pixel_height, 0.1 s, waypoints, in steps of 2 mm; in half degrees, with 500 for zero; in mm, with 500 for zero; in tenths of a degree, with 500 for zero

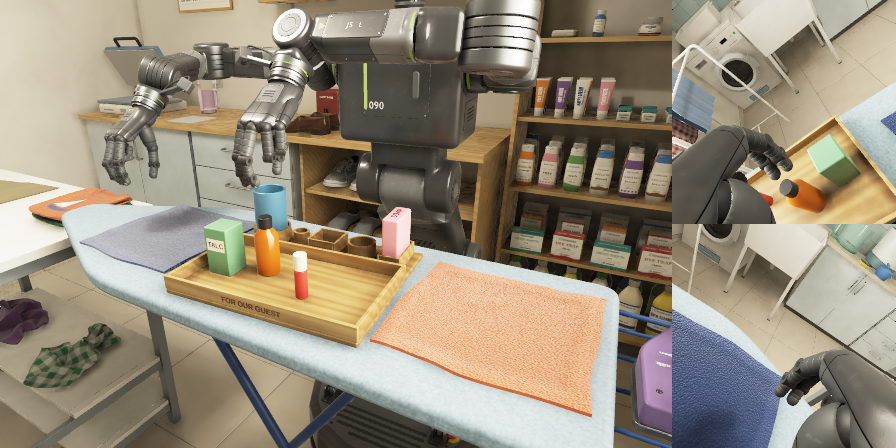R -411 246 900, 5 99 -9, -55 -5 -84, 51, tips 15 14 124, 24 79 125, 7 80 125, -10 40 66, -22 39 60. L -119 190 698, 0 100 1, 45 0 89, 56, tips 15 -11 125, 24 -82 126, 6 -82 126, -10 -40 66, -21 -39 59. Base. Camera 1234, -1 37 93, 100 2 0

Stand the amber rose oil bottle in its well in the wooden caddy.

R137174494500500500499t500500500i500500500m500500500r500500499l501499500 L262187515500500502498t500499500i500500499m500500499r500500500l500500500 B500500500
